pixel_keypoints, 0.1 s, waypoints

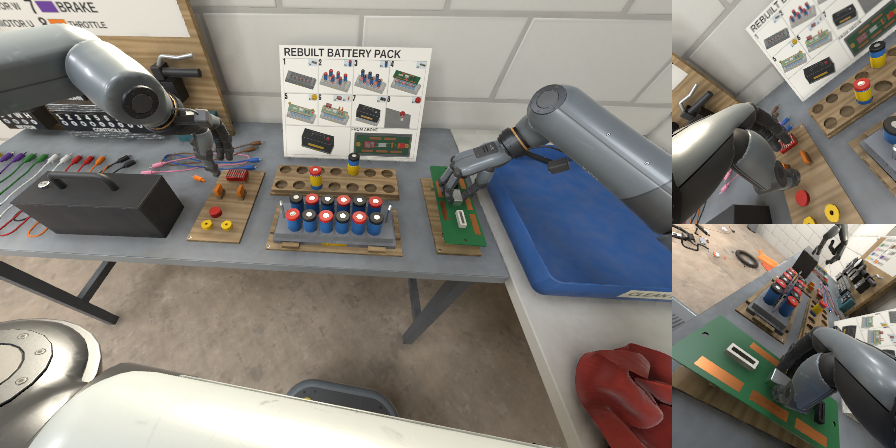R 291 -69 594, 0 62 78, -99 -9 7, 14, tips 17 31 123, 25 62 125, 6 62 124, -13 40 61. L -248 -133 529, 0 63 78, -6 78 -63, 37, tips 17 -20 124, 26 -74 125, 6 -74 124, -13 -40 66. Base. Head 9 52. Camera 495, 0 -62 -78

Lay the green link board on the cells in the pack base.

R637371445619442453610439455t504529487i499483494m500485493r500501498 L359323499379421497389393504t500500500i500500500m500500500r500500499 B500500500 E497499
